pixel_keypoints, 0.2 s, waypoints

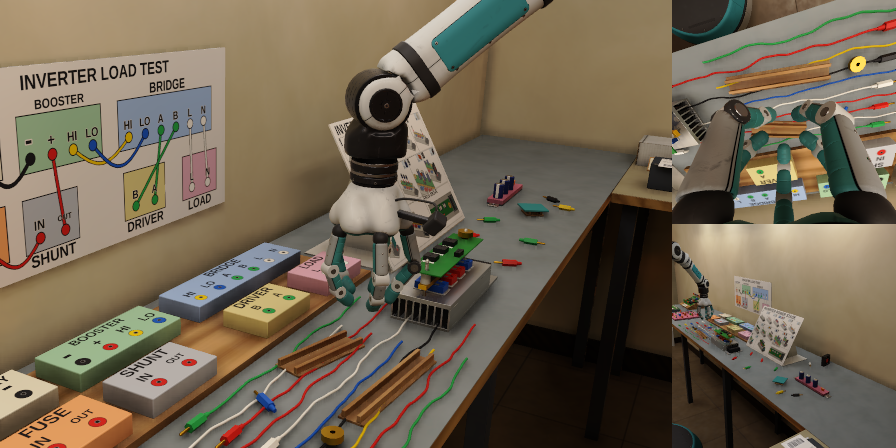R 40 89 1015, -4 95 30, -99 -7 7, 42, tips 0 -29 147, 27 -9 147, 17 23 147, -17 24 147, -27 -9 147. Base. Camera 523, 5 -95 -30

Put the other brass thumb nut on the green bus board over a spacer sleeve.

R503525418520658435476669406i500500500m500500500r500500500l500500500 B500500500
